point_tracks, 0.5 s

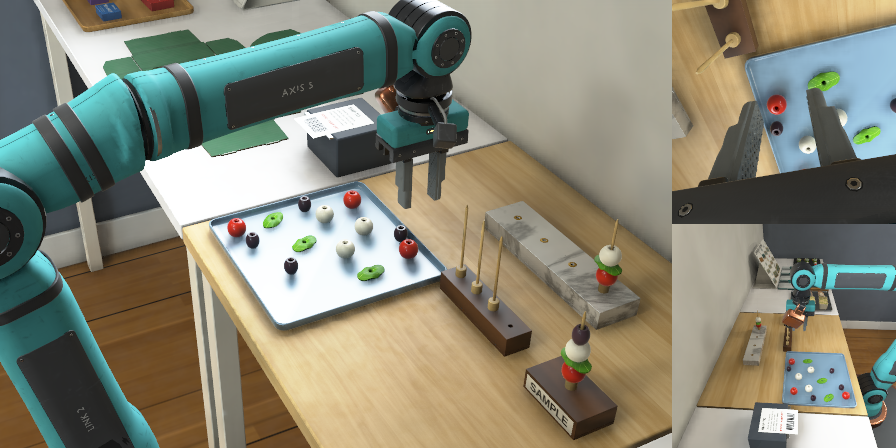R 111 -41 1250, 1 83 56, -90 26 -36, 35. Camera 834, 0 -82 -57
0: (422.2, 112.0, 1.183)
1: (436.1, 187.5, 1.260)
2: (400.7, 197.6, 1.240)

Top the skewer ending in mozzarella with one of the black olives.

0: (321.4, 150.0, 1.238)
1: (340.1, 219.8, 1.316)
2: (304.8, 230.0, 1.297)
